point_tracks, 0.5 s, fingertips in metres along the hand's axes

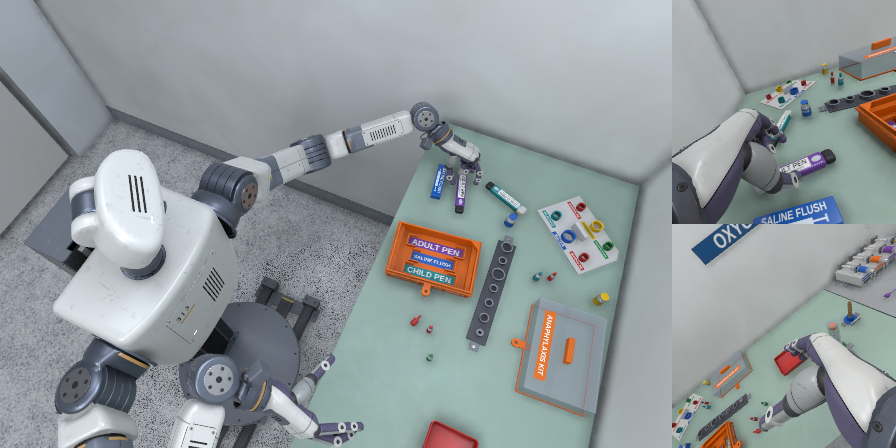R 10 287 780, 76 -16 63, 38 90 -22, 96, tips 15 -12 123, 21 106 124, 4 106 125, -13 107 122, -28 104 102. L 365 -122 1303, 18 78 60, -94 -4 34, 31, tips 15 -14 124, 15 -76 125, 6 -43 74, -10 -40 66, -21 -39 60. Base. Camera 1171, -2 -46 -89
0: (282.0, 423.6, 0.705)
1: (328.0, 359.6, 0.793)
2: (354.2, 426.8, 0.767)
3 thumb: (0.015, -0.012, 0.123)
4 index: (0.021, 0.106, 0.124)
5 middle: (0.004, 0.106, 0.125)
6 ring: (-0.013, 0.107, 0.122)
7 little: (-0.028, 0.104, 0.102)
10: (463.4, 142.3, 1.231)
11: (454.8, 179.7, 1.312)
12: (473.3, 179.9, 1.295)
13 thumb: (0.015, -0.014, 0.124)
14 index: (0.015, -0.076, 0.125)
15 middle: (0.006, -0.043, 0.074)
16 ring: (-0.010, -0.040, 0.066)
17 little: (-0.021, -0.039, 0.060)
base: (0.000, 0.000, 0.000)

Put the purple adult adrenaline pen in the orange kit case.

0: (281.9, 423.6, 0.705)
1: (327.9, 359.6, 0.793)
2: (354.0, 426.7, 0.767)
10: (463.3, 142.4, 1.231)
11: (458.4, 179.8, 1.309)
12: (469.6, 179.9, 1.298)
13 thumb: (0.016, -0.032, 0.122)
14 index: (0.017, -0.060, 0.123)
15 middle: (0.006, -0.043, 0.073)
16 ring: (-0.010, -0.040, 0.065)
17 little: (-0.021, -0.039, 0.059)
